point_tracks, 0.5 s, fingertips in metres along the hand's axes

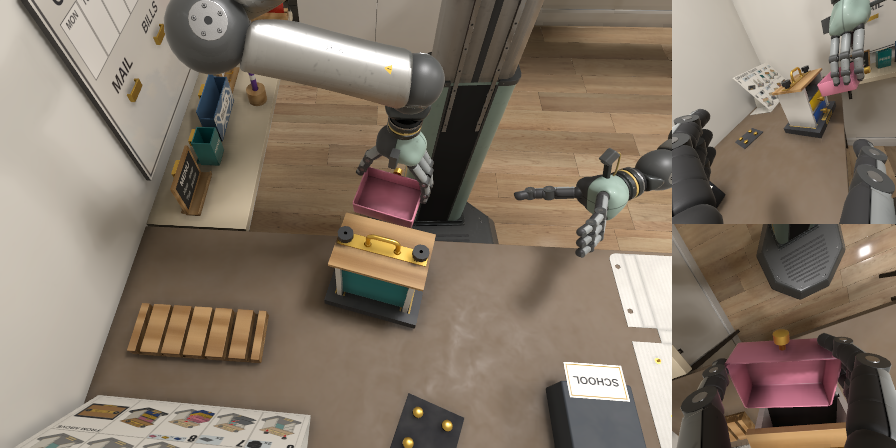R 120 -92 874, 1 52 86, 93 30 -19, 122, tips 0 -73 146, 23 46 148, 0 67 146, -23 67 146. L 394 -12 792, -92 38 -5, -25 -51 82, 126, tips 0 88 138, 23 -86 139, 0 -86 139, -23 -86 140. Base. Camera 1661, -3 -51 -86
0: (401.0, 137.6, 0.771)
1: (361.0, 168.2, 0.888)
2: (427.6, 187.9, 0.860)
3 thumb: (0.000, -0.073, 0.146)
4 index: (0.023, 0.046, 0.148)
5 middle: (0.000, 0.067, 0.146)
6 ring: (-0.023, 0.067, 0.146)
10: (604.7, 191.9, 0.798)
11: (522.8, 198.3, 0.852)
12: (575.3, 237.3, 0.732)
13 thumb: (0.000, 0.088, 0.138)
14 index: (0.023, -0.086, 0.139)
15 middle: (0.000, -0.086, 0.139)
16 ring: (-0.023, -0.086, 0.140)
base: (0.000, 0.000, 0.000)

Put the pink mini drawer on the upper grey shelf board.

0: (407.1, 142.5, 0.762)
1: (369.3, 173.7, 0.877)
2: (429.7, 191.8, 0.852)
3 thumb: (0.000, -0.054, 0.151)
4 index: (0.023, 0.049, 0.148)
5 middle: (0.000, 0.046, 0.149)
6 ring: (-0.023, 0.047, 0.149)
10: (604.4, 191.4, 0.798)
11: (522.5, 197.9, 0.852)
12: (574.9, 236.9, 0.732)
13 thumb: (0.000, 0.087, 0.138)
16 ring: (-0.023, -0.086, 0.139)
